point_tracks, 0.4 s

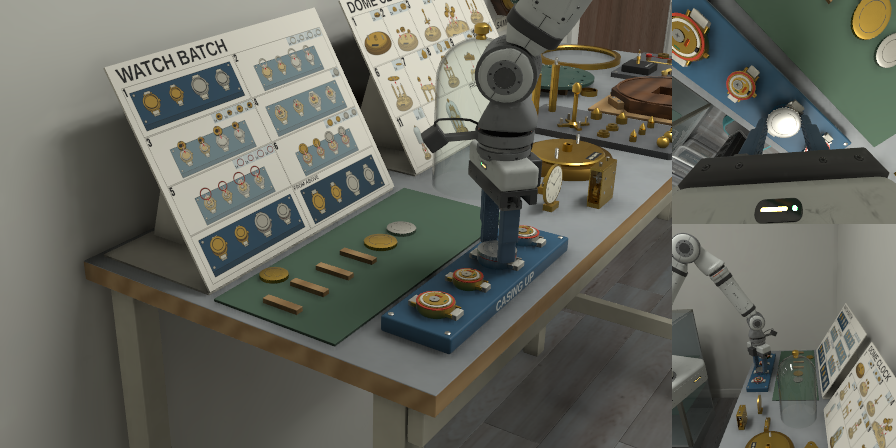R 203 24 1198, 1 91 41, -21 -40 89, 48. Camera 565, -1 -91 -41
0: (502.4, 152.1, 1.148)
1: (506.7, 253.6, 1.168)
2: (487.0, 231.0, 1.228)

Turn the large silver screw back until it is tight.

0: (502.3, 152.2, 1.149)
1: (508.5, 256.3, 1.161)
2: (485.7, 228.9, 1.235)
